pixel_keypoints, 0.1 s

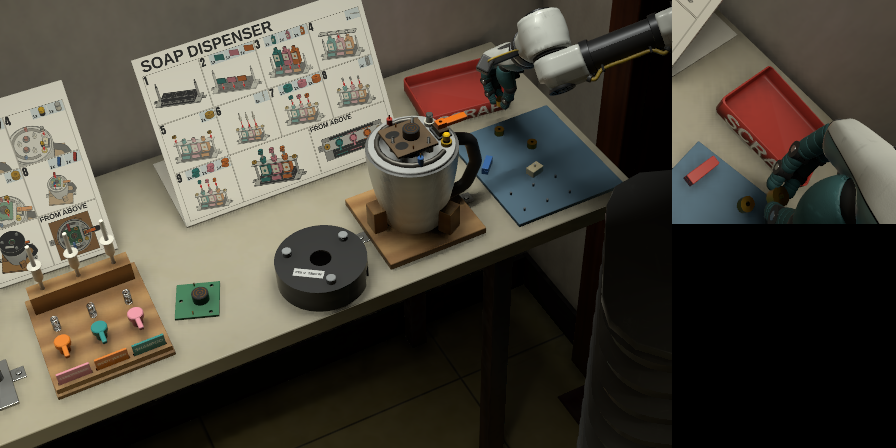R 294 -222 1991, 13 70 70, -48 -58 66, 8, tips 15 36 124, 24 58 125, 7 60 125, -10 43 56, -22 42 51. Base. Camera 2150, -7 -71 -70

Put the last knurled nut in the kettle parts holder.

R677243518680329518674320515t503517494i498491496m500493497r500500500l500500500 B500500500
